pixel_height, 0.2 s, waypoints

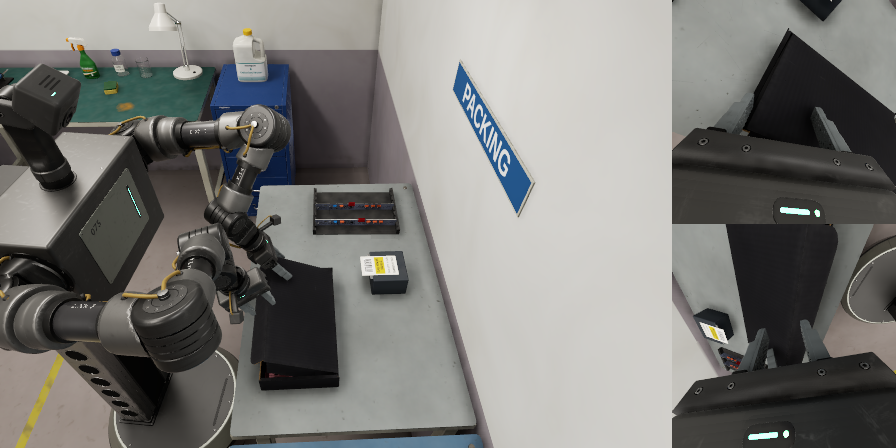R -169 871 570, 31 93 18, -87 36 -35, 45. L -137 956 762, 55 84 3, 32 -18 -93, 80. Base. Camera 1086, 1 71 70, 100 -2 0

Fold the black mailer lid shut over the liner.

R260302199510515506500 L283265130500500500499 B500500500
